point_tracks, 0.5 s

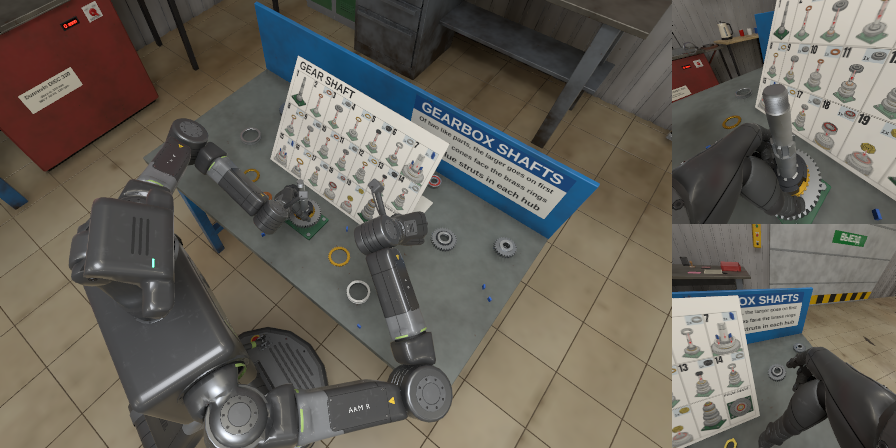R 168 -4 1008, -8 1 100, 99 -15 8, 69, tips 15 -10 124, 15 104 124, 6 44 74, -10 40 66, -21 39 59. L -105 -54 1261, 48 29 83, 35 81 -48, 51, tips 15 -1 125, 15 -92 126, 6 -44 74, -10 -40 66, -21 -39 59. Base. Camera 1924, -1 -51 -86
0: (414.2, 220.3, 0.888)
1: (384.0, 223.9, 1.004)
2: (418.2, 218.7, 1.011)
3: (0.015, -0.010, 0.124)
4: (0.015, 0.104, 0.124)
5: (0.006, 0.044, 0.074)
6: (-0.010, 0.040, 0.066)
7: (-0.021, 0.039, 0.059)
10: (279.5, 192.8, 1.161)
11: (305.5, 215.1, 1.244)
12: (298.5, 197.4, 1.278)
13: (0.015, -0.001, 0.125)
14: (0.015, -0.092, 0.126)
15: (0.006, -0.044, 0.074)
16: (-0.010, -0.040, 0.066)
17: (-0.021, -0.039, 0.059)
base: (0.000, 0.000, 0.000)

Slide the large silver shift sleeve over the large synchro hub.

0: (414.1, 220.3, 0.888)
1: (384.0, 223.9, 1.004)
2: (418.1, 218.7, 1.011)
3: (0.014, -0.010, 0.124)
4: (0.015, 0.103, 0.125)
10: (261.7, 194.4, 1.138)
11: (289.4, 217.0, 1.221)
12: (282.7, 198.9, 1.255)
16: (-0.010, -0.040, 0.065)
17: (-0.021, -0.040, 0.059)
